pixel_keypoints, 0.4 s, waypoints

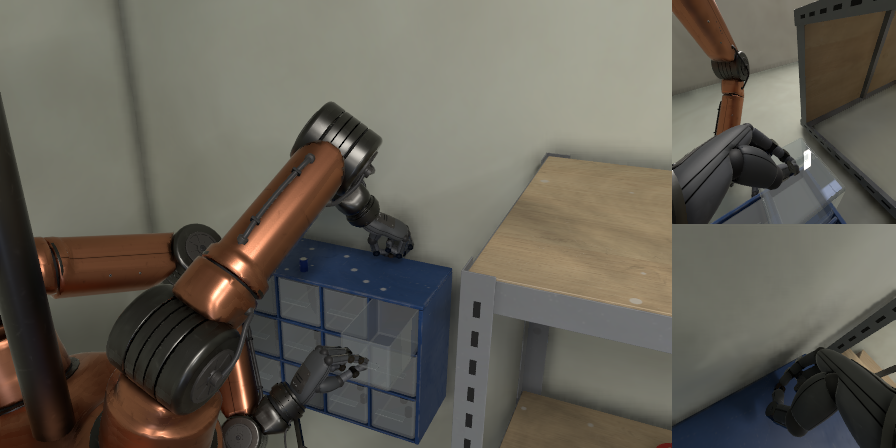R 108 65 1282, 4 81 59, 100 1 -9, 3, tips 15 27 90, 15 48 91, 6 38 53, -9 35 47. L 41 224 1065, 90 -7 43, -9 93 36, 0, tips 13 -35 104, 14 -44 105, 6 -38 52, -8 -36 47. Camera 1838, -2 -91 -40

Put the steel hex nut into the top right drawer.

R551484452544569446553567452t501505497i501493496m500500500r500500500 L455726500523715500525699500t506462473i509537470m500501500r500501501
